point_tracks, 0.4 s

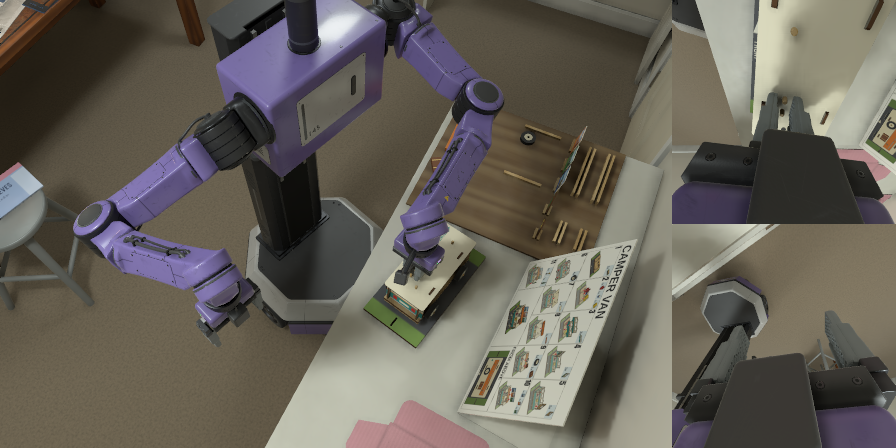R -192 185 1128, 3 49 87, -71 62 -33, 94. L 171 101 1286, 3 49 87, 77 54 -33, 17. Base. Camera 1298, -3 -49 -87
0: (222.5, 295.4, 1.024)
1: (257.1, 299.8, 1.147)
2: (211.4, 339.9, 1.109)
10: (418.7, 244.1, 1.181)
11: (420.3, 274.2, 1.280)
12: (406.5, 264.5, 1.292)
base: (0.000, 0.000, 0.000)

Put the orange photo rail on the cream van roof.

0: (222.6, 295.5, 1.024)
1: (257.2, 299.8, 1.147)
2: (211.4, 340.0, 1.109)
10: (419.0, 243.5, 1.178)
11: (420.5, 273.6, 1.276)
12: (406.6, 264.0, 1.288)
